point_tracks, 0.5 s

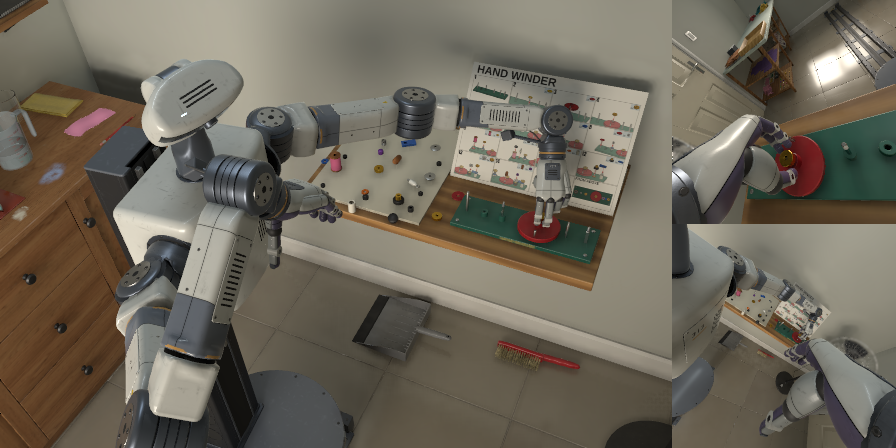R -61 19 1032, 8 71 70, 53 -63 57, 96, tips 15 -12 123, 21 106 124, 4 106 125, -13 107 122, -28 104 102. L 484 -23 1570, 9 71 70, 13 -70 70, 31, tips 14 -24 125, 24 -70 126, 6 -70 126, -10 -42 58, -22 -41 53. Base. Camera 1186, -9 -71 -70
0: (285.1, 176.5, 0.948)
1: (274.0, 259.5, 0.999)
2: (315.8, 212.0, 1.065)
3: (0.015, -0.012, 0.123)
4: (0.021, 0.106, 0.124)
5: (0.004, 0.106, 0.125)
6: (-0.013, 0.107, 0.122)
7: (-0.028, 0.104, 0.102)
10: (546.1, 174.6, 1.486)
11: (538.5, 205.8, 1.588)
12: (540.4, 220.7, 1.552)
13: (0.014, -0.024, 0.125)
14: (0.024, -0.070, 0.126)
15: (0.006, -0.070, 0.126)
16: (-0.010, -0.042, 0.058)
17: (-0.022, -0.041, 0.053)
base: (0.000, 0.000, 0.000)

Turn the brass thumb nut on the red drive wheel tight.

0: (285.4, 176.8, 0.948)
1: (274.2, 259.8, 0.998)
2: (316.1, 212.3, 1.065)
10: (546.7, 174.8, 1.485)
11: (536.2, 206.0, 1.588)
12: (543.6, 220.8, 1.551)
13: (0.015, -0.024, 0.124)
14: (0.024, -0.071, 0.126)
16: (-0.010, -0.041, 0.064)
17: (-0.021, -0.039, 0.058)
